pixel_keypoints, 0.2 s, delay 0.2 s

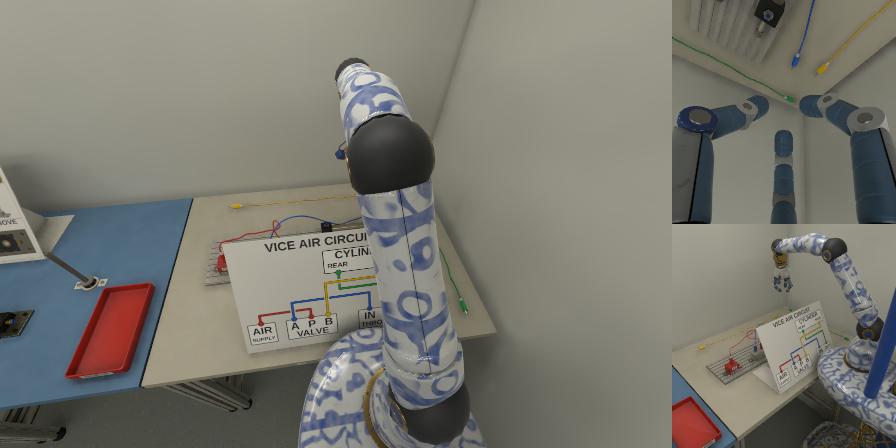R 110 -172 749, 30 47 83, -19 -82 53, 31, tips 0 -24 147, 21 12 147, -21 12 147. Base. Head -8 50. Camera 735, 0 -64 -77

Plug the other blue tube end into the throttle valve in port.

R526376571546422559531409564t500499500i500500499m500501500 B500500500 E500500
